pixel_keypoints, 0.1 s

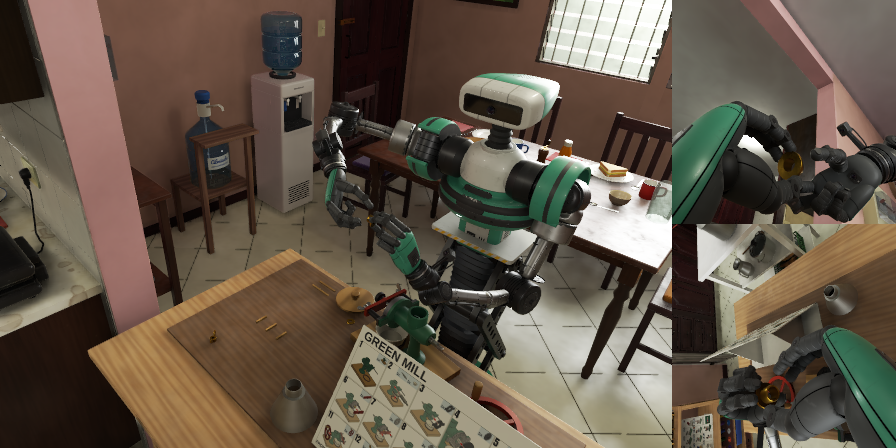R 62 -27 1148, 77 52 -36, -60 78 -16, 33, tips 15 23 125, 24 71 125, 6 71 125, -10 40 66, -21 39 59. L 95 -2 1134, -78 -53 35, 1 54 84, 23, tips 15 -28 124, 24 -66 125, 6 -65 125, -10 -43 56, -22 -42 51. Base. Camera 1026, 4 -85 -52

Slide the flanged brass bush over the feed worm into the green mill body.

R480438508523464507512486508t500500500i500499500m500500500r500500499l500500500 L581538500538501495539492506t501485496i499507498m500507497r500500500l500500500 B500500500
